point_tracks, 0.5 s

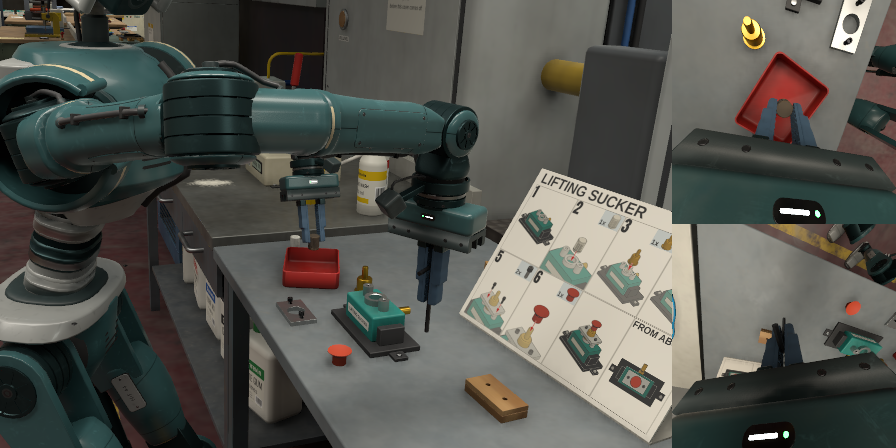R 119 87 896, -4 95 32, -81 -23 55, 4. L -45 24 1408, 8 100 0, -92 8 -38, 20. Base. Camera 547, 5 -95 -31
0: (437.7, 200.8, 0.858)
1: (437.6, 294.2, 0.890)
2: (420.6, 288.9, 0.903)
10: (307.6, 174.9, 1.408)
11: (302.9, 236.1, 1.401)
12: (321.9, 234.4, 1.416)
base: (0.000, 0.000, 0.000)

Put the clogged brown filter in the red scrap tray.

0: (437.7, 200.6, 0.858)
1: (436.0, 293.6, 0.891)
2: (422.0, 289.2, 0.902)
10: (306.8, 200.0, 1.425)
11: (306.8, 260.1, 1.422)
12: (316.2, 259.1, 1.429)
